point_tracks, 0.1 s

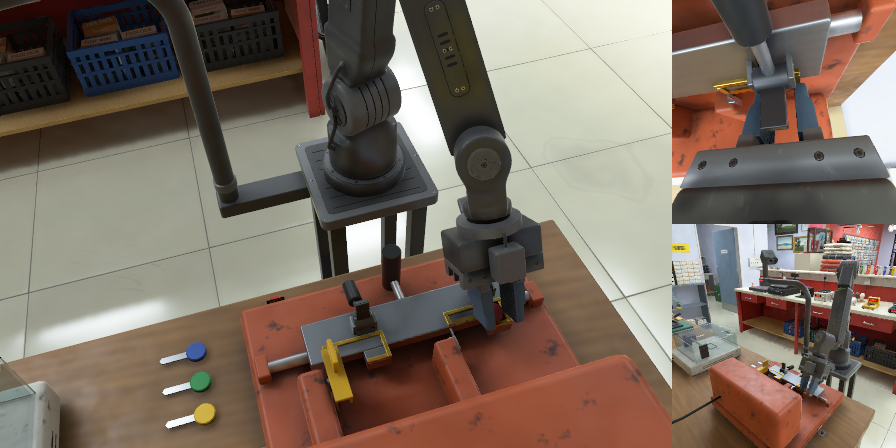R 187 99 693, 18 92 33, 96 -24 13, 24. Camera 659, -6 -65 -76
0: (486.8, 212.2, 0.653)
1: (479.4, 313.9, 0.690)
2: (514.5, 304.1, 0.696)

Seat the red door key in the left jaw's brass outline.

0: (486.7, 212.1, 0.653)
1: (473.2, 315.5, 0.689)
2: (520.3, 302.4, 0.697)
